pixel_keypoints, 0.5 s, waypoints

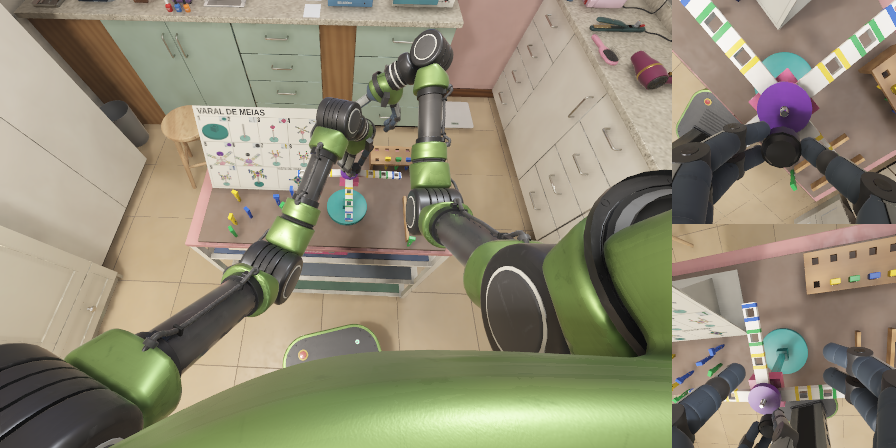R 107 -294 807, -14 38 91, 99 13 10, 65, tips 0 -42 145, 12 41 147, -12 41 147. L 57 -167 806, -1 44 90, 72 -62 30, 25, tips 0 21 145, 12 -20 146, -12 -21 147. Base. Camera 934, 0 -44 -90

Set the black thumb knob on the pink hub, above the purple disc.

R548296500520343500551351500t500499500i500501500m500501500 L518363510519405506512414511t500491497i500507498m500509497 B500500500
